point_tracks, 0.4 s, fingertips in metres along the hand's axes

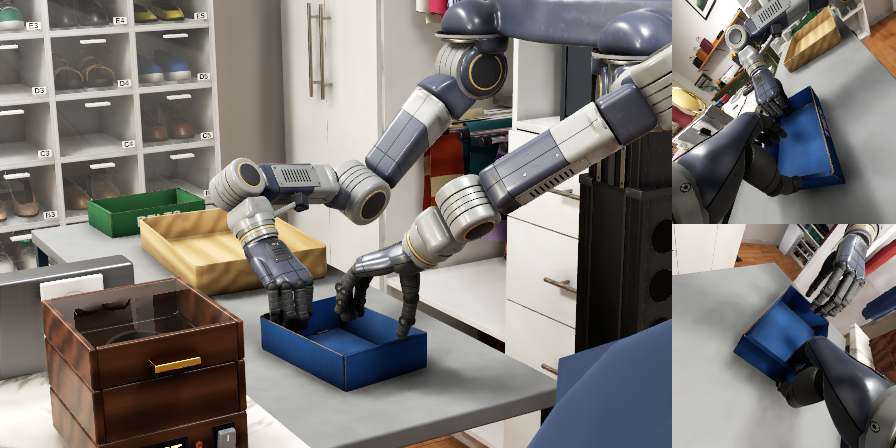R -67 158 1714, 2 97 24, 63 18 -75, 0, tips 15 42 121, 16 57 123, 4 57 124, -12 56 121, -27 56 108. L 62 134 1576, -14 93 34, 77 32 -55, 63, tips 15 -8 124, 21 -86 126, 4 -85 125, -13 -86 122, -27 -88 109. Base. Camera 1466, -2 -97 -25
0: (289.2, 250.6, 1.685)
1: (287.6, 324.6, 1.722)
2: (295.5, 327.8, 1.707)
3 thumb: (0.015, 0.042, 0.121)
4 index: (0.016, 0.057, 0.123)
5 middle: (0.004, 0.057, 0.124)
6 ring: (-0.012, 0.056, 0.121)
7 little: (-0.027, 0.056, 0.108)
10: (392.2, 239.2, 1.535)
11: (402.5, 329.0, 1.553)
12: (355.7, 307.5, 1.599)
13 thumb: (0.015, -0.008, 0.124)
14 index: (0.021, -0.086, 0.126)
15 middle: (0.004, -0.085, 0.125)
16 ring: (-0.013, -0.086, 0.122)
17 little: (-0.027, -0.088, 0.109)
base: (0.000, 0.000, 0.000)

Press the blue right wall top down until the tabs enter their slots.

0: (289.3, 258.1, 1.687)
1: (288.4, 331.7, 1.725)
2: (296.2, 334.9, 1.710)
3 thumb: (0.020, 0.073, 0.103)
4 index: (0.019, 0.039, 0.116)
5 middle: (0.005, 0.049, 0.121)
6 ring: (-0.012, 0.052, 0.119)
10: (407.5, 223.7, 1.556)
11: (404.8, 311.3, 1.584)
12: (353.6, 284.4, 1.611)
13 thumb: (0.015, -0.007, 0.124)
14 index: (0.021, -0.087, 0.126)
15 middle: (0.004, -0.087, 0.126)
16 ring: (-0.013, -0.087, 0.122)
17 little: (-0.027, -0.089, 0.109)
